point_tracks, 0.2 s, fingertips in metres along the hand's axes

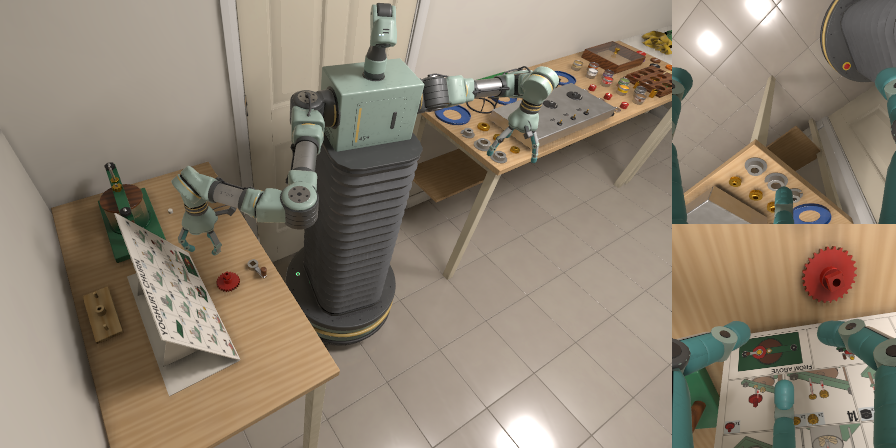R -383 59 1239, -8 67 74, -14 73 -67, 60, tips 0 -38 146, 33 19 146, -33 19 147. L 587 -254 1420, -7 68 73, -93 21 -29, 142, tips 0 82 147, 71 -41 147, -71 -41 147. Base. Camera 1113, 7 -68 -73
0: (197.9, 215.2, 1.151)
1: (209.1, 233.1, 1.266)
2: (199.7, 253.7, 1.212)
3 thumb: (0.000, -0.038, 0.146)
4 index: (0.033, 0.019, 0.146)
5 middle: (-0.033, 0.019, 0.147)
10: (523.9, 116.6, 1.332)
11: (489.7, 151.2, 1.396)
12: (529.0, 143.7, 1.443)
13 thumb: (0.000, 0.082, 0.147)
14 index: (0.071, -0.041, 0.147)
15 middle: (-0.071, -0.041, 0.147)
base: (0.000, 0.000, 0.000)

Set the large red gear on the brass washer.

0: (213.3, 229.1, 1.150)
1: (224.0, 246.2, 1.265)
2: (213.8, 267.0, 1.211)
3 thumb: (0.000, -0.039, 0.146)
4 index: (0.033, 0.019, 0.147)
10: (523.9, 116.5, 1.332)
11: (489.6, 151.2, 1.396)
12: (529.0, 143.7, 1.443)
